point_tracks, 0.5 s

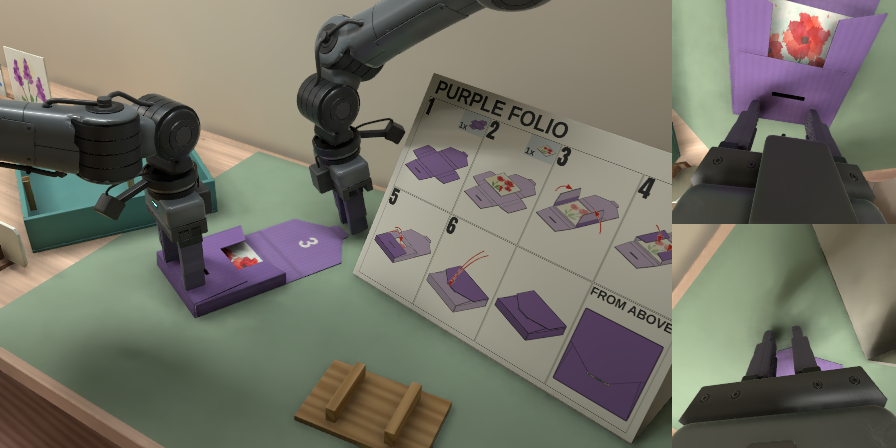R 27 -7 1103, 18 78 60, 42 50 -76, 24. L -210 57 970, 0 84 55, 53 46 -71, 64. Base. Camera 1393, 0 -84 -54
0: (338.5, 154.2, 1.030)
1: (346.0, 211.4, 1.119)
2: (358.4, 225.2, 1.086)
10: (171.4, 189.0, 0.904)
11: (194.2, 280.3, 0.940)
12: (171.0, 249.4, 0.999)
base: (0.000, 0.000, 0.000)

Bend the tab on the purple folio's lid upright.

0: (334.1, 159.5, 1.028)
1: (342.6, 216.0, 1.118)
2: (354.9, 230.1, 1.085)
10: (170.4, 195.0, 0.907)
11: (193.0, 285.8, 0.942)
12: (170.1, 254.6, 1.002)
